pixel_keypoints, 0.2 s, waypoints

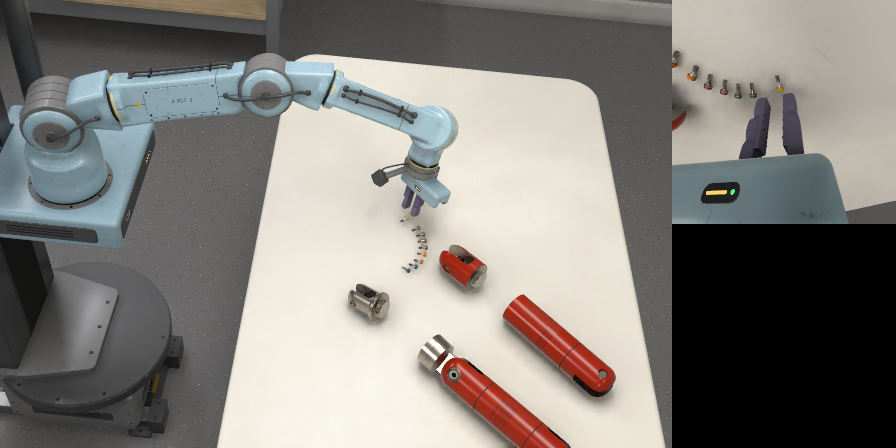R 150 -41 1778, -19 74 65, -60 -61 51, 16. Base. Camera 1317, 6 -67 -74

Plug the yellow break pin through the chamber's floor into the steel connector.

R585408506576483506566467506
